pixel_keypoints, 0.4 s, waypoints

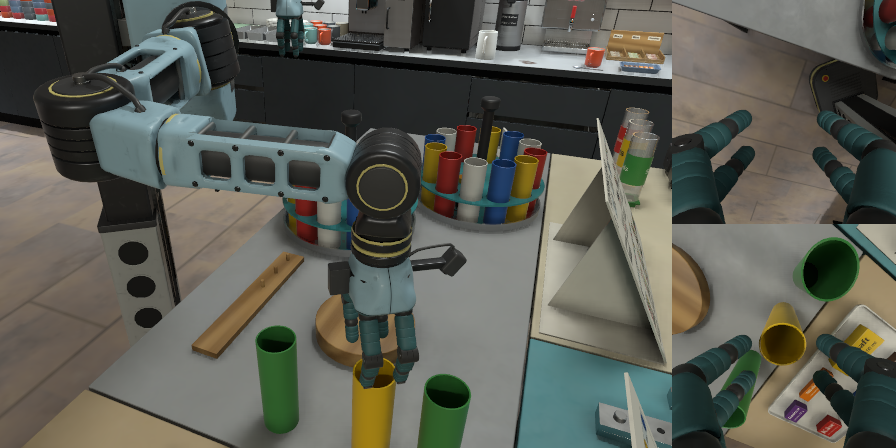R 44 144 569, 0 87 50, 20 49 -85, 54, tips 18 -35 131, 19 35 131, -19 35 131, -19 -35 131. L -121 -475 1356, 0 87 50, -10 49 -86, 55, tips 19 36 131, 19 -35 131, -19 -35 131, -19 35 131. Base. Camera 593, 0 -87 -50

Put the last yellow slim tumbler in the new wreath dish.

R540625558527707553544781552t500500500i500500500m500500499r500500500 L453166500452242503457234498t500500500i500500500m500500500r500500501 B500500500
